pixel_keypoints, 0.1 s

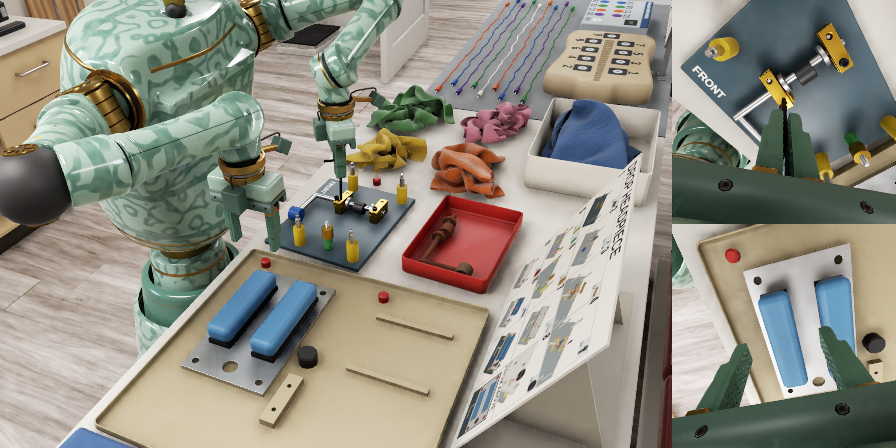R -131 23 1024, 6 82 57, 90 21 -39, 64. L 8 -106 1250, 6 82 58, 19 56 -81, 4. Base. Camera 737, -6 -82 -57

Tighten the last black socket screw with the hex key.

R408424500 L500337499501423502504416497 B500500500
